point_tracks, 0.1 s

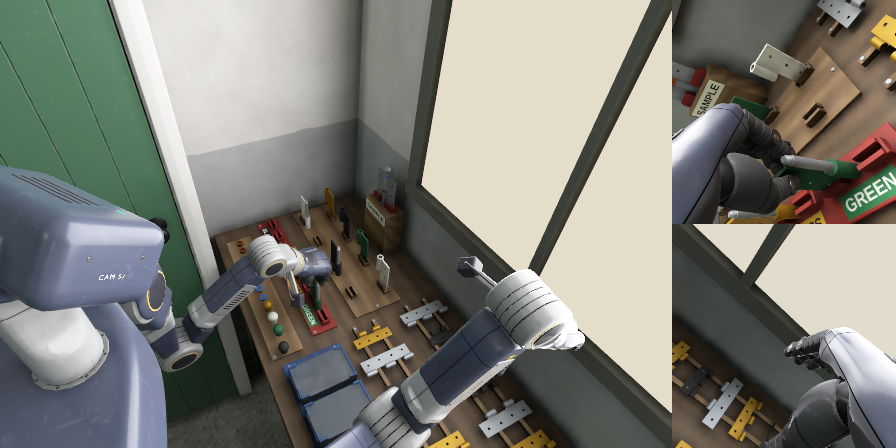R 301 202 648, 0 75 66, 83 -36 42, 96, tips 15 -12 123, 21 106 124, 4 106 125, -13 107 122, -28 104 102. L -55 149 1040, -10 52 85, -90 32 -30, 0, tips 15 -39 124, 24 -53 126, 5 -53 125, -10 -43 56, -22 -42 51. Base. Camera 1749, 0 -75 -66
0: (549.2, 302.1, 0.570)
1: (499.1, 367.5, 0.624)
2: (545.4, 331.7, 0.673)
3: (0.015, -0.012, 0.123)
4: (0.021, 0.106, 0.124)
5: (0.004, 0.106, 0.125)
6: (-0.013, 0.107, 0.122)
7: (-0.028, 0.104, 0.102)
10: (316.3, 260.7, 0.938)
11: (309.9, 282.7, 1.037)
12: (317.0, 279.8, 1.043)
13: (0.015, -0.039, 0.124)
14: (0.024, -0.053, 0.126)
15: (0.005, -0.053, 0.125)
16: (-0.010, -0.043, 0.056)
17: (-0.022, -0.042, 0.051)
base: (0.000, 0.000, 0.000)

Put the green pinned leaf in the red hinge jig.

0: (549.2, 302.2, 0.569)
1: (499.1, 367.5, 0.624)
2: (545.5, 331.7, 0.673)
10: (315.9, 260.9, 0.941)
11: (309.8, 283.1, 1.039)
12: (316.9, 280.2, 1.045)
13: (0.017, -0.059, 0.116)
14: (0.021, -0.042, 0.121)
15: (0.005, -0.045, 0.120)
